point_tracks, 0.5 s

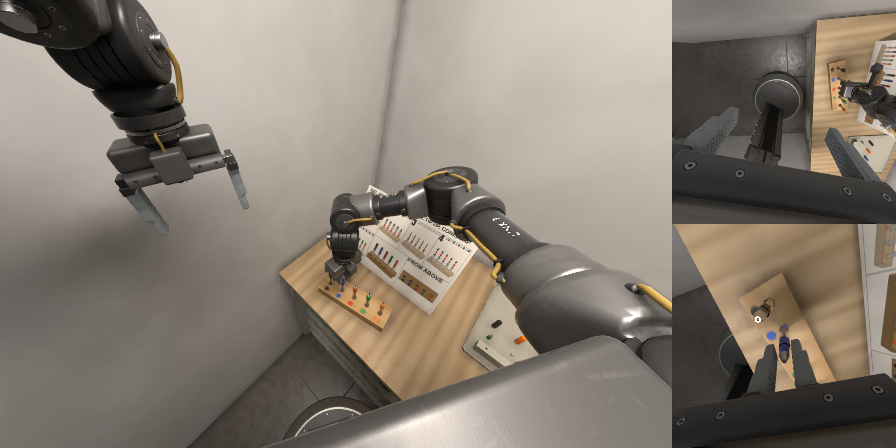R 23 180 749, 0 69 73, 76 -47 45, 19. L -208 -18 355, 4 75 67, 88 -34 33, 110. Base. Camera 786, 0 -69 -72
0: (342.8, 256.2, 0.662)
1: (337.4, 280.4, 0.740)
2: (346.2, 273.6, 0.758)
10: (161.6, 135.3, 0.275)
11: (245.1, 198.8, 0.377)
12: (156.8, 225.6, 0.334)
base: (0.000, 0.000, 0.000)

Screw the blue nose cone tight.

0: (342.9, 256.2, 0.662)
1: (341.5, 282.4, 0.735)
2: (342.0, 272.0, 0.762)
10: (161.4, 135.3, 0.275)
11: (245.0, 198.8, 0.377)
12: (156.6, 225.6, 0.334)
